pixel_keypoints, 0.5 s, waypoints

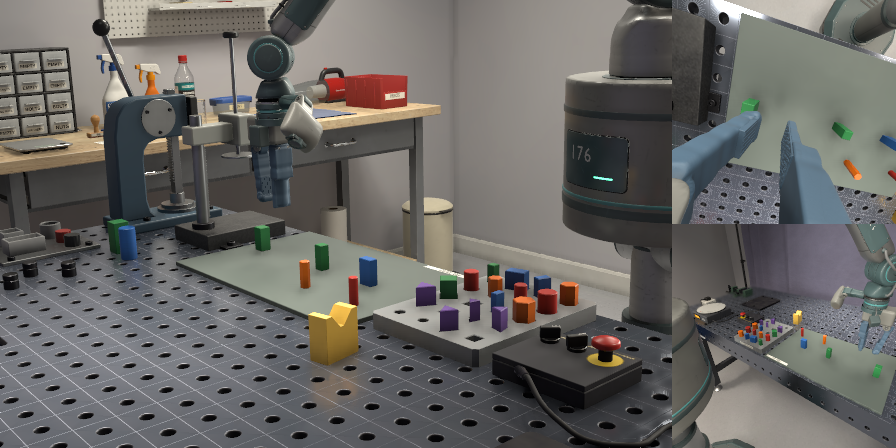R -100 -43 1523, 4 97 22, 61 15 -78, 30. Base. Camera 425, -4 -97 -24

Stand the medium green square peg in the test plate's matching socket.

R424383528421477528435483529 B500500500
